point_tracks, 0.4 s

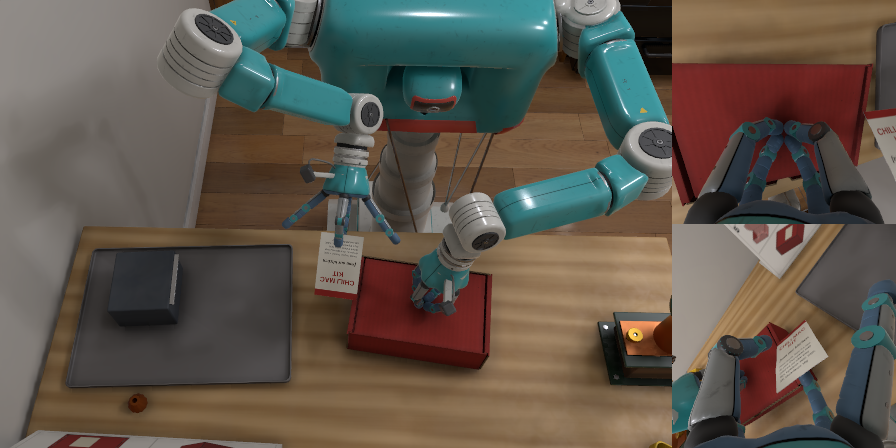R 7 24 1051, -13 98 13, 11 -11 99, 44, tips 0 -26 123, 96 0 109, 0 31 124, -95 0 110. L 155 133 1063, -26 63 73, -78 31 -55, 7, tips 0 10 123, 10 0 123, 0 -10 123, -10 0 123. Base. Camera 1899, 0 -51 -86
0: (348.2, 168.0, 1.036)
1: (337.4, 239.7, 1.019)
2: (341.1, 234.7, 1.082)
3: (0.000, -0.026, 0.123)
4: (0.096, 0.000, 0.109)
5: (0.000, 0.031, 0.124)
6: (-0.095, 0.000, 0.110)
10: (450.8, 258.6, 0.975)
11: (418.1, 301.9, 1.056)
12: (428.7, 296.1, 1.070)
13: (0.000, 0.010, 0.123)
14: (0.010, 0.000, 0.123)
15: (0.000, -0.010, 0.123)
16: (-0.010, 0.000, 0.123)
base: (0.000, 0.000, 0.000)

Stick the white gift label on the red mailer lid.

0: (348.4, 167.5, 1.036)
1: (337.8, 239.0, 1.021)
2: (341.2, 234.4, 1.080)
5: (0.000, 0.026, 0.124)
6: (-0.096, 0.000, 0.108)
10: (449.7, 253.6, 0.997)
11: (417.7, 296.4, 1.078)
12: (428.2, 290.7, 1.092)
15: (0.000, -0.010, 0.124)
